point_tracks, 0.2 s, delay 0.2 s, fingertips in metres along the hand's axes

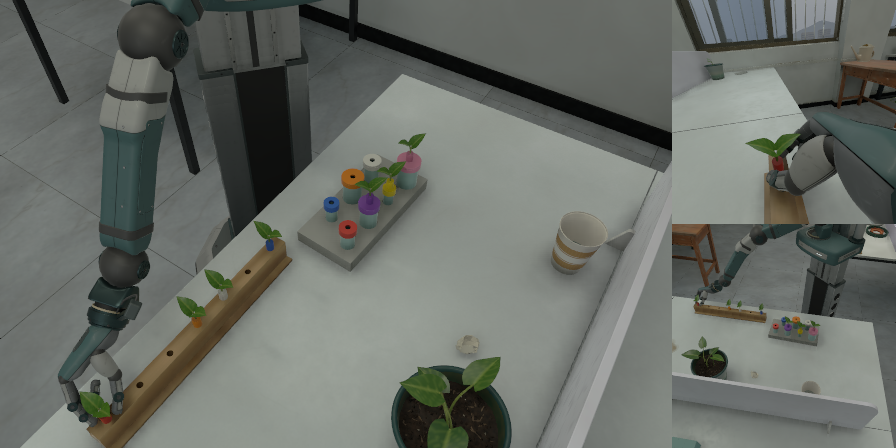R -370 299 886, 34 93 13, -88 36 -30, 12, tips 15 28 124, 15 66 126, 6 43 74. Base. Camera 938, 0 -65 -76
0: (72.2, 342.9, 0.870)
1: (112.3, 406.6, 0.890)
2: (92.1, 415.9, 0.881)
3 thumb: (0.015, 0.028, 0.124)
4 index: (0.015, 0.066, 0.126)
5 middle: (0.006, 0.043, 0.074)
base: (0.000, 0.000, 0.000)

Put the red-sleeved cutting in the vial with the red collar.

0: (72.2, 342.9, 0.870)
1: (109.6, 407.8, 0.889)
2: (94.9, 414.6, 0.882)
3 thumb: (0.015, 0.032, 0.124)
4 index: (0.016, 0.057, 0.126)
